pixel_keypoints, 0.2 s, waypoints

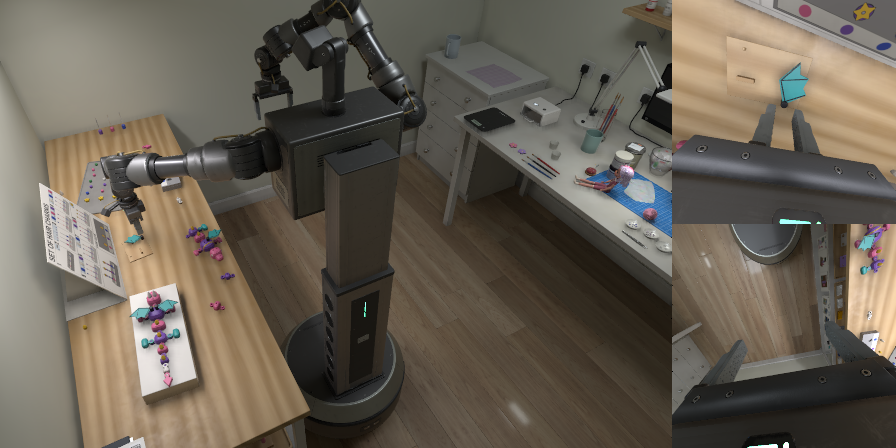R -220 -401 1736, 0 73 68, -89 31 -33, 110. L -738 17 1811, 0 74 68, -54 -57 62, 24. Base. Camera 1299, 0 -73 -68

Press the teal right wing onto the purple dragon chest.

R435285500 L294469500301500500305511500 B500500499
